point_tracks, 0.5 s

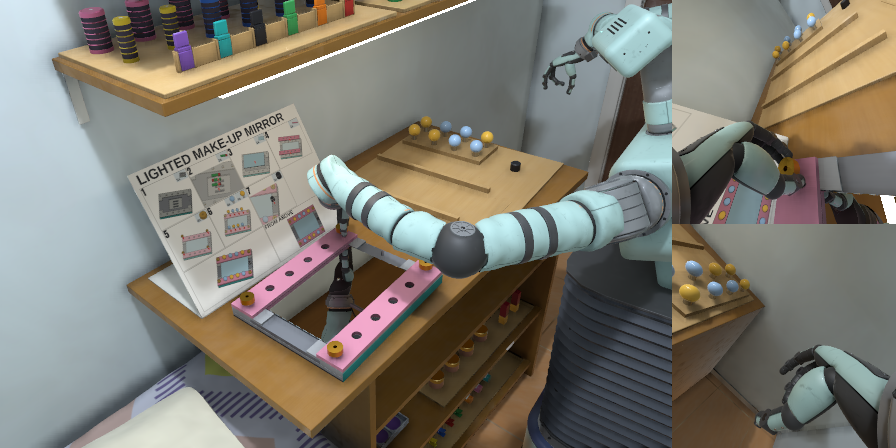R 632 -388 1624, 4 83 56, -73 -35 58, 34, tips 15 6 105, 18 73 105, 4 32 88. L 17 6 1248, 5 82 56, -5 57 -82, 24, tips 15 -21 105, 18 -56 105, 3 -57 105. Base. Camera 754, -5 -83 -56
0: (564.5, 44.4, 1.557)
1: (566.0, 88.8, 1.608)
2: (547.9, 84.7, 1.639)
3: (0.015, 0.006, 0.105)
4: (0.018, 0.073, 0.105)
5: (0.004, 0.032, 0.088)
10: (340.2, 178.3, 1.180)
11: (342.2, 231.7, 1.230)
12: (343.0, 220.4, 1.266)
13: (0.015, -0.021, 0.105)
14: (0.018, -0.056, 0.105)
15: (0.003, -0.057, 0.105)
base: (0.000, 0.000, 0.000)

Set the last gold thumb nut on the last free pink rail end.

0: (564.6, 44.4, 1.557)
1: (566.0, 88.8, 1.608)
2: (548.0, 84.7, 1.639)
3: (0.015, 0.006, 0.104)
4: (0.017, 0.072, 0.105)
5: (0.005, 0.031, 0.089)
10: (340.3, 178.2, 1.180)
11: (342.1, 233.3, 1.225)
12: (343.1, 218.7, 1.271)
13: (0.013, -0.015, 0.105)
14: (0.018, -0.062, 0.105)
15: (0.003, -0.063, 0.105)
